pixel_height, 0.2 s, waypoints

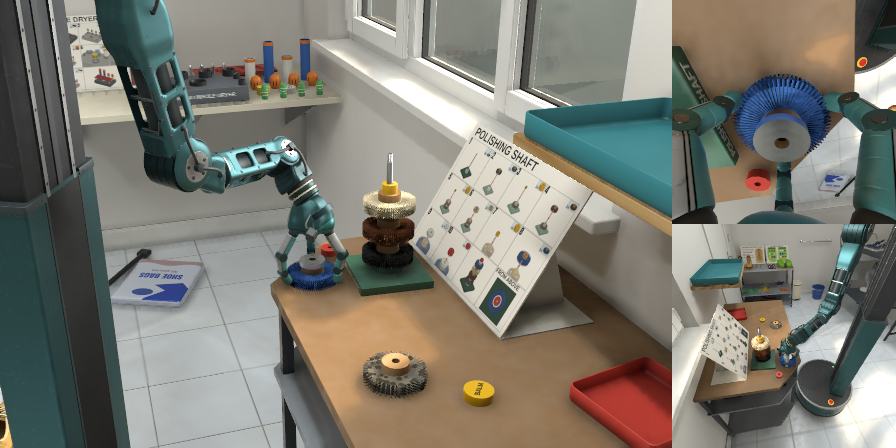R -51 728 1418, 0 100 0, -89 0 46, 95, tips 0 -58 153, 47 27 153, -48 28 152. Base. Camera 749, 0 40 91, 100 0 0

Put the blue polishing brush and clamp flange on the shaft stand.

R311267025500500500485t500512499i481489497m520489497 B500500500
